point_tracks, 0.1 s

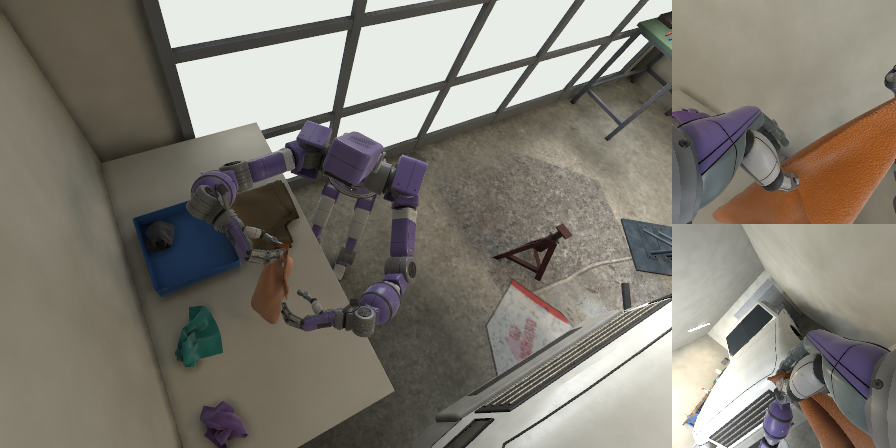R -144 58 966, 94 13 33, 3 88 -46, 0, tips 15 45 122, 22 60 126, 4 57 125, -13 53 122. L -130 233 1149, -71 -55 43, 70 -57 42, 45, tips 15 -16 124, 21 -75 126, 4 -77 125, -13 -76 122. Base. Camera 1469, 15 -46 -87
0: (230.3, 240.1, 0.927)
1: (278.6, 242.1, 0.970)
2: (278.4, 249.3, 0.961)
3: (0.015, 0.045, 0.122)
4: (0.022, 0.060, 0.126)
5: (0.004, 0.057, 0.125)
6: (-0.013, 0.053, 0.122)
10: (319.6, 326.0, 1.097)
11: (300.0, 292.6, 1.162)
12: (284.0, 306.7, 1.135)
13: (0.015, -0.016, 0.124)
14: (0.021, -0.075, 0.126)
15: (0.004, -0.077, 0.125)
16: (-0.013, -0.076, 0.122)
base: (0.000, 0.000, 0.000)

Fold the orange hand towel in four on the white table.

0: (230.3, 239.9, 0.926)
1: (278.7, 242.0, 0.970)
2: (278.4, 249.1, 0.961)
3: (0.018, 0.062, 0.114)
4: (0.020, 0.044, 0.119)
5: (0.005, 0.051, 0.122)
6: (-0.013, 0.054, 0.122)
10: (314.9, 318.6, 1.109)
11: (294.9, 286.6, 1.173)
12: (280.6, 299.0, 1.148)
13: (0.015, -0.020, 0.124)
14: (0.021, -0.073, 0.126)
15: (0.004, -0.074, 0.125)
16: (-0.013, -0.073, 0.122)
